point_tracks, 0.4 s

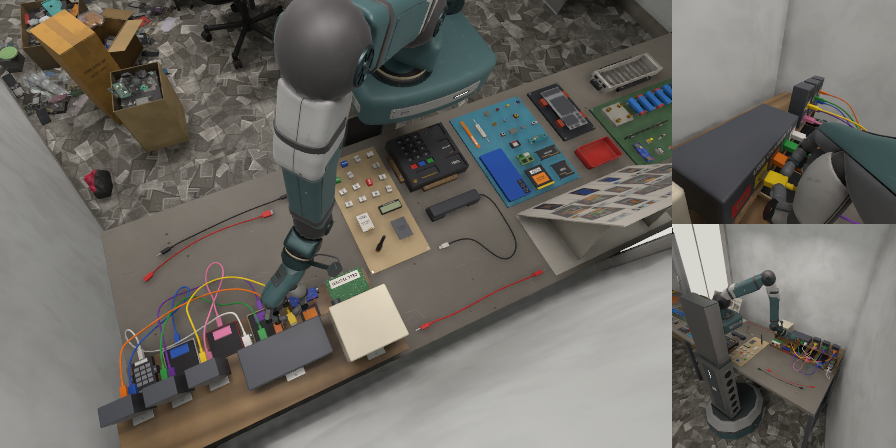R -99 203 750, 18 76 63, -87 42 -26, 4, tips 19 33 107, 18 59 109, 7 45 63. Base. Camera 1690, 3 -38 -93
0: (273.4, 280.1, 0.675)
1: (294.3, 313.5, 0.754)
2: (284.3, 318.9, 0.747)
3: (0.019, 0.033, 0.107)
4: (0.018, 0.059, 0.109)
5: (0.007, 0.045, 0.063)
base: (0.000, 0.000, 0.000)

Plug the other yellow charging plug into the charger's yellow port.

0: (275.2, 282.0, 0.674)
1: (295.2, 315.6, 0.752)
2: (287.0, 320.2, 0.747)
3: (0.020, 0.056, 0.092)
4: (0.023, 0.036, 0.092)
